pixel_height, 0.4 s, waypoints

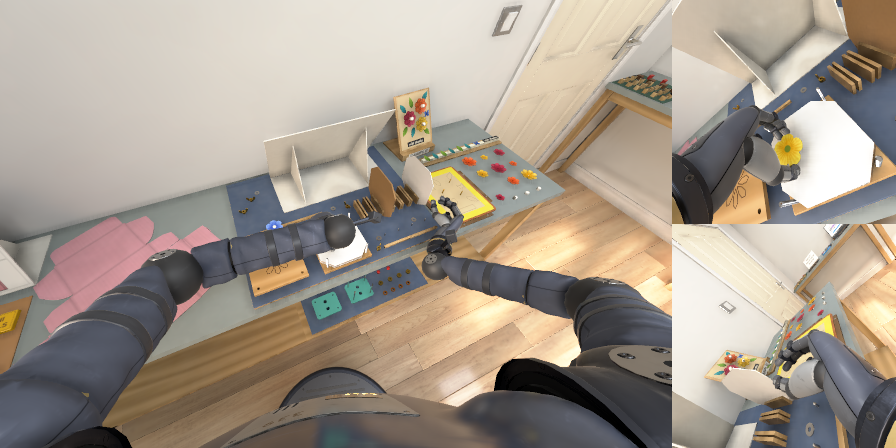R 322 583 518, -24 0 97, 97 0 24, 13, tips 15 33 124, 24 61 126, 6 61 126, -10 40 66, -21 39 60. L -24 615 405, -1 100 3, 39 4 -92, 49, tips 15 -12 124, 23 -76 126, 7 -76 125, -9 -41 63, -21 -39 57. Base. Head -8 53. Camera 679, 0 80 60, 100 0 0

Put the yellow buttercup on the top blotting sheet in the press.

R437201097t500500500i500500500m500500500l500500500 L327239052500500500485t500497500i500502500m500502500r500501501l500500501 E501500
